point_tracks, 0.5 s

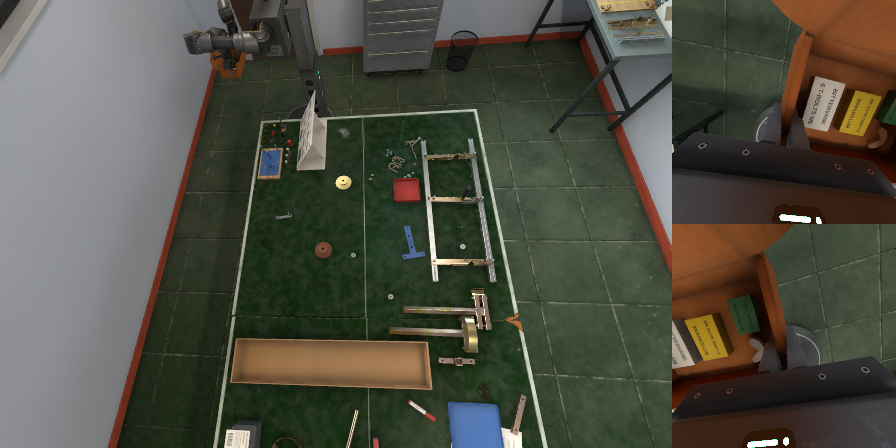R -741 -1294 2124, -10 34 93, 9 -93 35, 9. L -760 -1099 2048, -10 35 93, 9 -93 35, 9. Base. Camera 1584, -10 -37 -93
0: (233.6, 37.1, 2.012)
1: (237.0, 53.7, 2.119)
2: (237.8, 51.0, 2.129)
10: (226.8, 58.0, 1.936)
11: (231.5, 71.2, 2.053)
12: (230.6, 74.1, 2.042)
base: (0.000, 0.000, 0.000)

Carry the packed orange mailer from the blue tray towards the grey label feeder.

0: (233.8, 37.0, 2.010)
1: (237.2, 53.2, 2.119)
2: (237.7, 51.2, 2.126)
10: (227.0, 57.8, 1.934)
11: (231.5, 71.5, 2.049)
12: (230.9, 73.5, 2.042)
base: (0.022, 0.000, 0.035)
